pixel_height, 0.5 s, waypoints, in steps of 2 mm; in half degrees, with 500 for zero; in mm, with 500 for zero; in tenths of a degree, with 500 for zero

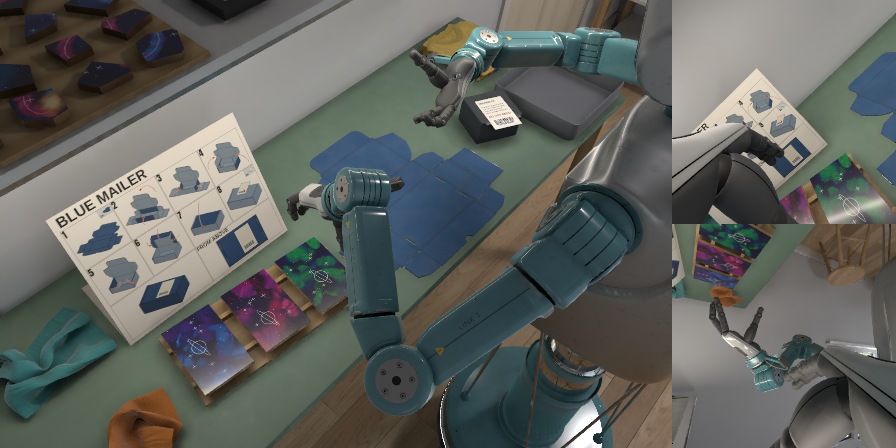R 151 659 858, -74 -53 -43, 9 55 -83, 96, tips 15 -12 123, 21 106 124, 4 106 125. L -21 853 689, 0 100 0, 73 0 -69, 96, tips 15 12 123, 21 -106 124, 4 -106 125. Base. Camera 1856, 1 77 63, 100 -1 0

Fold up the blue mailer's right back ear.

R400046601425535464500t500500500i500500500m500500500 L320228502
